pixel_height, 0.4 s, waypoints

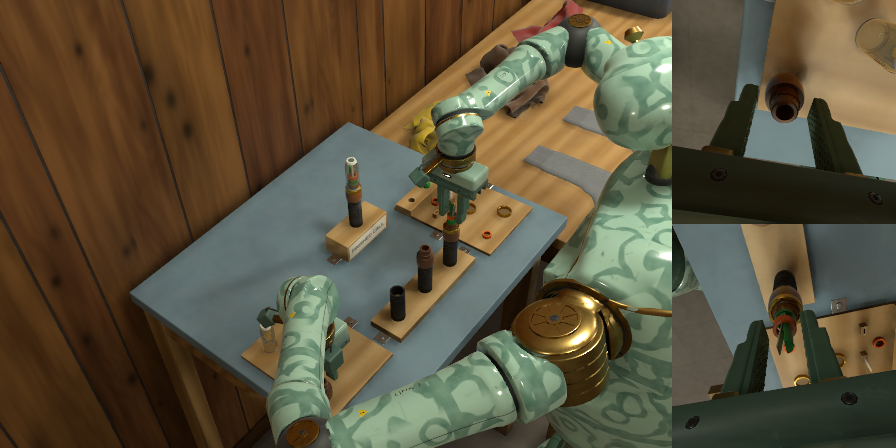R 144 955 1013, 0 100 0, -77 0 64, 27. L -104 1046 713, 1 100 0, 65 0 76, 42. Base. Camera 1097, -5 69 72, 100 8 0

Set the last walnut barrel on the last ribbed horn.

R451211142500500499500 L321388033500500501500 B500500500
